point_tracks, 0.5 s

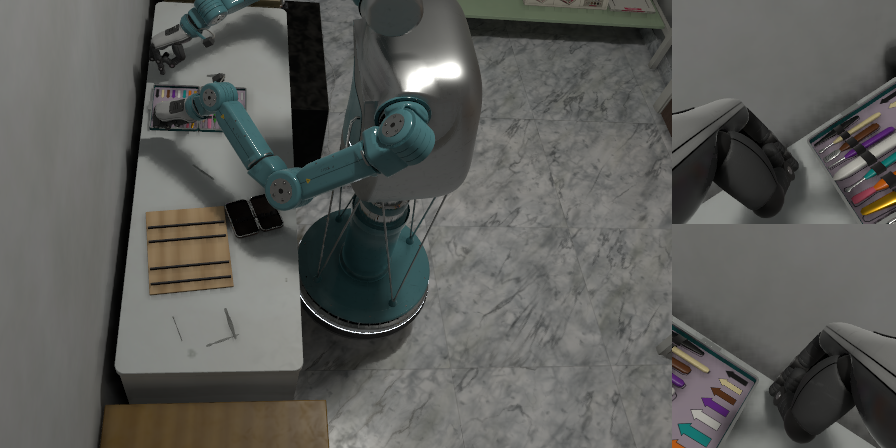R -471 -420 1901, -24 72 65, -96 -9 -26, 0, tips 21 44 81, 17 48 125, 6 43 75. L -428 -248 1785, -27 38 89, 96 9 26, 0, tips 21 -45 81, 17 -49 125, 6 -44 74. Base. Camera 1598, 13 -56 -82
0: (166.2, 29.7, 1.823)
1: (166.1, 69.8, 1.904)
2: (158.6, 68.7, 1.899)
3: (0.021, 0.044, 0.081)
4: (0.017, 0.048, 0.125)
5: (0.006, 0.043, 0.075)
10: (171.0, 101.3, 1.679)
11: (172.0, 126.7, 1.788)
12: (164.0, 125.7, 1.783)
13: (0.021, -0.045, 0.081)
14: (0.017, -0.049, 0.125)
15: (0.006, -0.044, 0.074)
base: (0.000, 0.000, 0.000)

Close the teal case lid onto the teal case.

0: (160.5, 39.3, 1.840)
1: (160.7, 78.6, 1.921)
2: (153.3, 77.6, 1.916)
3: (0.021, 0.044, 0.080)
5: (0.006, 0.044, 0.075)
10: (153.7, 105.4, 1.703)
11: (155.7, 130.1, 1.812)
12: (147.8, 129.2, 1.807)
13: (0.021, -0.045, 0.080)
14: (0.017, -0.048, 0.124)
15: (0.006, -0.043, 0.075)
